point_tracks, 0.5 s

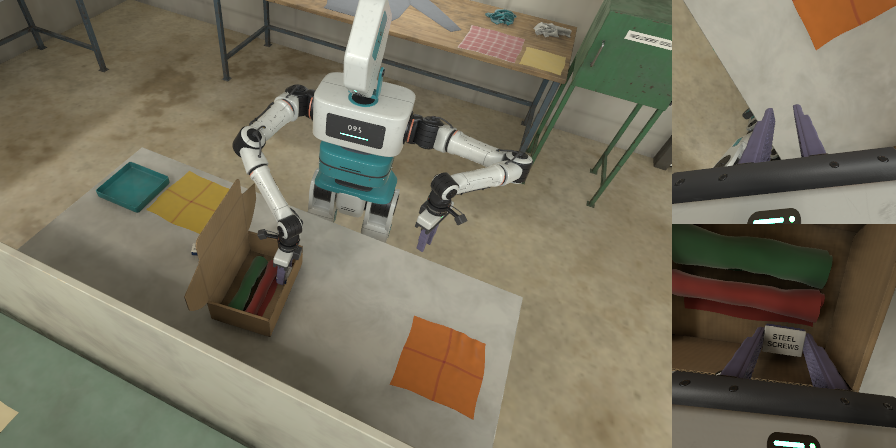R -179 170 1529, -16 62 77, 28 -72 64, 60. L 286 64 1431, -7 65 75, -67 53 -52, 30. Base. Camera 1327, 7 -65 -75
0: (285.8, 252.3, 1.437)
1: (279.2, 281.3, 1.504)
2: (287.4, 263.2, 1.555)
10: (432.1, 218.1, 1.340)
11: (419.0, 246.9, 1.418)
12: (427.8, 238.5, 1.444)
base: (0.000, 0.000, 0.000)

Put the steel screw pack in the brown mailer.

0: (285.9, 257.0, 1.456)
1: (279.5, 285.0, 1.524)
2: (287.0, 268.1, 1.572)
10: (432.2, 218.0, 1.340)
11: (419.1, 246.9, 1.418)
12: (427.9, 238.4, 1.444)
